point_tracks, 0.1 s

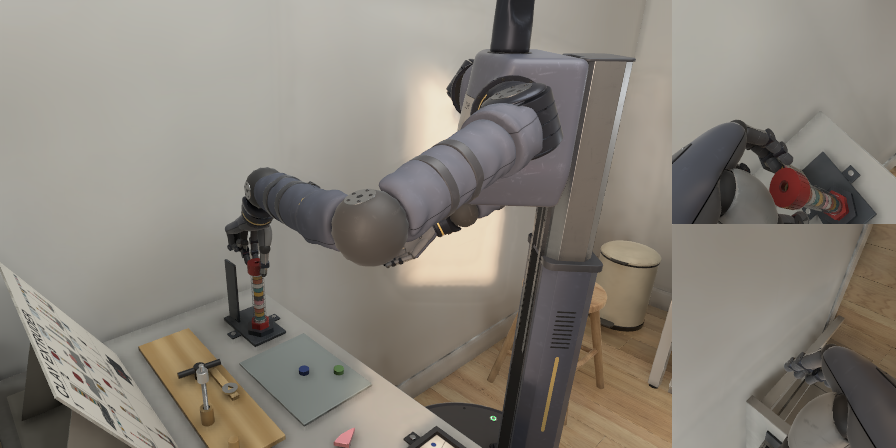R 124 39 1337, -97 -2 -25, -18 78 60, 96, tips 15 -12 123, 21 106 124, 4 106 125, -13 107 122, -28 104 102. L -163 81 1041, 0 93 38, 51 33 -80, 49, tips 15 -15 124, 24 -78 126, 6 -79 126, -10 -41 64, -22 -40 58. Base. Camera 638, 0 -93 -38
0: (423.5, 238.3, 1.367)
1: (386.9, 220.6, 1.302)
2: (376.8, 253.9, 1.372)
3: (0.015, -0.012, 0.123)
4: (0.021, 0.106, 0.124)
5: (0.004, 0.106, 0.125)
6: (-0.013, 0.107, 0.122)
7: (-0.028, 0.104, 0.102)
10: (252.9, 207.9, 0.995)
11: (262.8, 269.0, 1.013)
12: (250.0, 256.1, 1.068)
13: (0.015, -0.015, 0.124)
14: (0.024, -0.078, 0.126)
15: (0.006, -0.079, 0.126)
16: (-0.010, -0.041, 0.064)
17: (-0.022, -0.040, 0.058)
base: (0.000, 0.000, 0.000)

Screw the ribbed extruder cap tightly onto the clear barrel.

10: (252.2, 208.1, 0.995)
11: (267.4, 267.4, 1.021)
12: (244.3, 258.0, 1.060)
13: (0.015, -0.014, 0.124)
16: (-0.010, -0.041, 0.066)
